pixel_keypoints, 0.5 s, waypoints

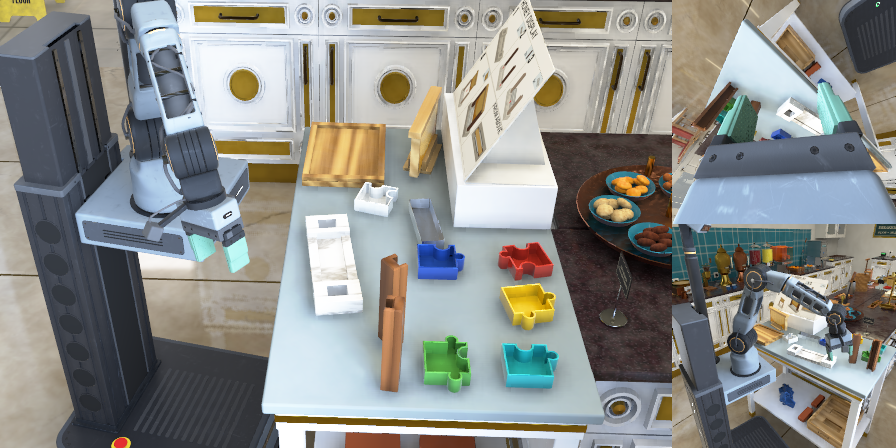R -191 53 1375, 18 87 45, -74 -18 65, 75. Base. Camera 1909, 0 -82 -58

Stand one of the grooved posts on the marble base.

R434446510471546514420549486 B500500500
